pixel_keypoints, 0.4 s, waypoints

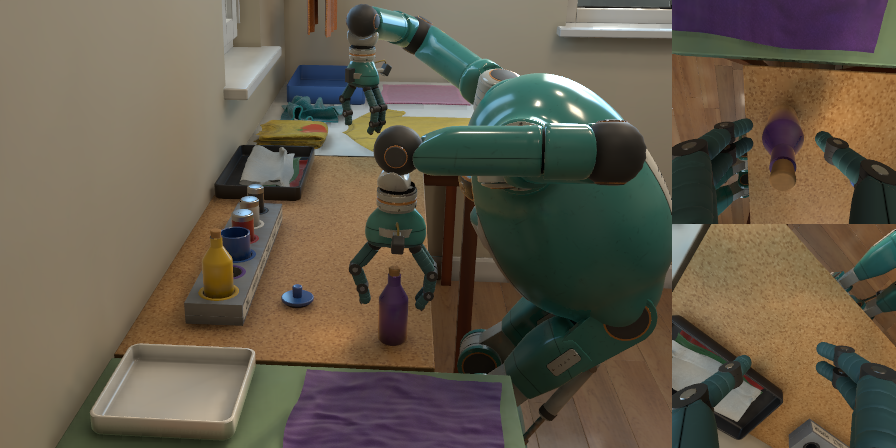R 59 -235 1958, 0 93 37, 65 29 -71, 71, tips 0 -45 146, 12 43 147, -12 43 147. L 88 111 1300, -1 93 37, -100 -4 7, 68, tips 0 43 145, 12 -42 146, -12 -42 146. Base. Camera 663, 0 -93 -37

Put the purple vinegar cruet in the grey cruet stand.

R525272500510341501538354499t500500500i500500500m500500500 L558502501530608501582611501t500495500i500505500m500505500 B500500500
